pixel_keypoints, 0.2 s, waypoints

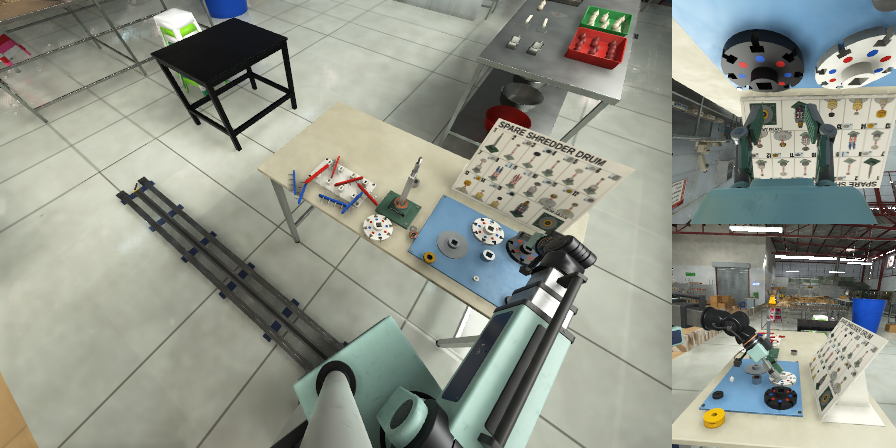R 669 55 770, 38 -8 92, -81 -50 29, 54. Base. Camera 783, 0 -49 -87

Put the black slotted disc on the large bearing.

R717530495713535490691515495 B500500500
